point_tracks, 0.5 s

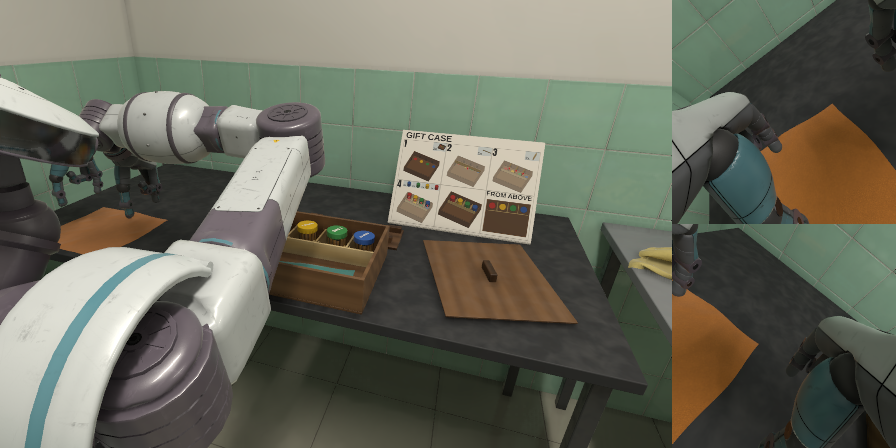R -502 -55 1068, -2 91 41, 22 -40 89, 56, tips 21 6 153, 21 110 155, 9 54 93. L -698 -84 1122, -3 91 41, -38 37 -85, 56, tips 21 -6 153, 21 -110 154, 9 -54 93. Base. Camera 1334, 3 -90 -43
0: (133.7, 156.9, 1.018)
1: (132.2, 207.3, 1.034)
2: (150.9, 197.1, 1.102)
3: (0.021, 0.006, 0.153)
4: (0.021, 0.110, 0.155)
5: (0.009, 0.054, 0.093)
10: (68.8, 149.0, 1.072)
11: (66.5, 196.7, 1.090)
12: (91.7, 188.0, 1.154)
13: (0.021, -0.006, 0.153)
14: (0.021, -0.110, 0.154)
15: (0.009, -0.054, 0.093)
base: (0.000, 0.000, 0.000)

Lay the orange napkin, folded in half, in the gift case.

0: (110.4, 156.1, 1.042)
1: (109.9, 205.2, 1.061)
2: (129.4, 194.7, 1.128)
5: (0.009, 0.055, 0.092)
10: (47.4, 148.0, 1.096)
11: (46.3, 194.6, 1.116)
12: (72.0, 185.7, 1.180)
